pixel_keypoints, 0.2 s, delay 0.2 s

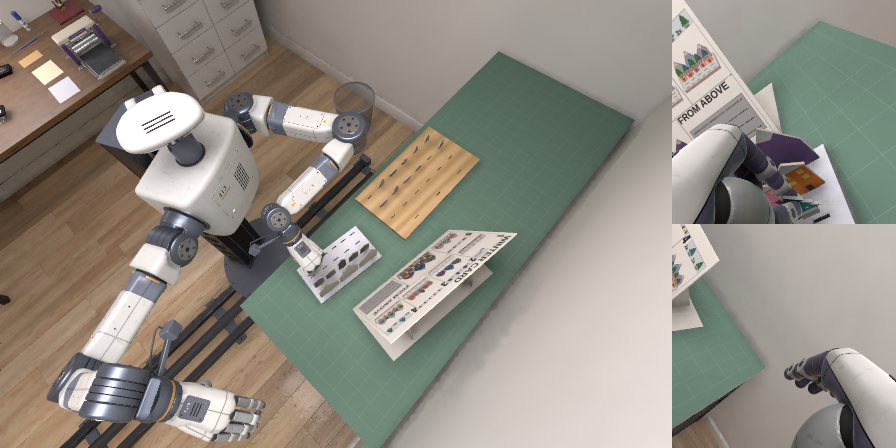R -202 337 651, 8 39 92, 94 27 -19, 96, tips 15 -12 123, 21 106 124, 4 106 125, -13 107 122, -28 104 102. L -76 144 1036, 15 47 87, -68 -59 43, 0, tips 15 -39 124, 16 -52 126, 7 -45 64, -10 -42 57, -22 -41 52. Base. Camera 1877, -8 -39 -92

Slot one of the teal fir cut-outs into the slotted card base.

R370765500 L466547507472566506477572506t501492497i501509497m500500500r500499500l501501501 B500500500
